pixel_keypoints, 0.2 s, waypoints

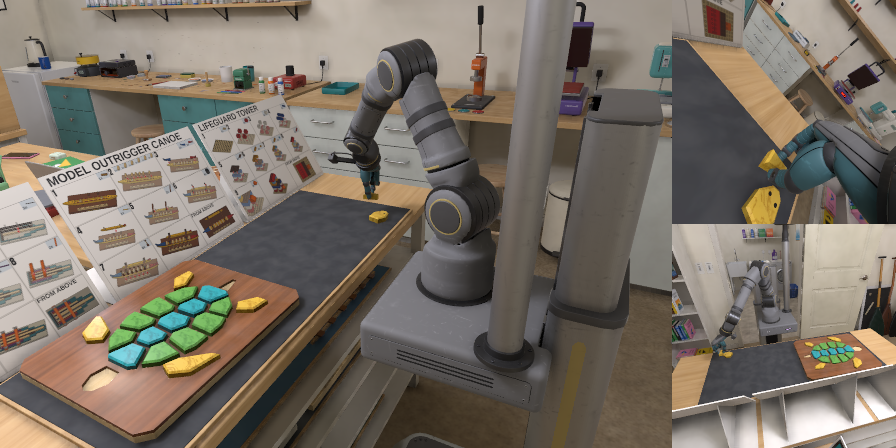R 94 -83 1346, 4 90 44, 41 -41 81, 5, tips 13 28 104, 14 52 105, 6 38 53. Base. Camera 589, -4 -90 -44

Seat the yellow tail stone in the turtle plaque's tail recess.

R513397456514465459515461456t501512496i502488496m500500500 B500499500
